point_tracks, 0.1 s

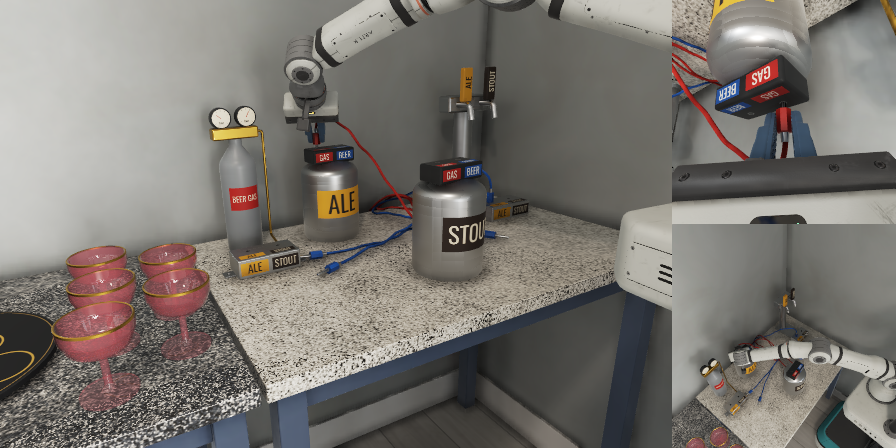R -45 -200 1062, 6 46 88, -100 2 6, 15. Camera 375, -4 -95 -31
0: (309.5, 98.4, 0.956)
1: (322.9, 135.0, 1.061)
2: (307.4, 135.5, 1.063)

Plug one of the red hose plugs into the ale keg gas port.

0: (309.3, 109.8, 0.963)
1: (319.9, 145.7, 1.068)
2: (311.1, 146.1, 1.069)
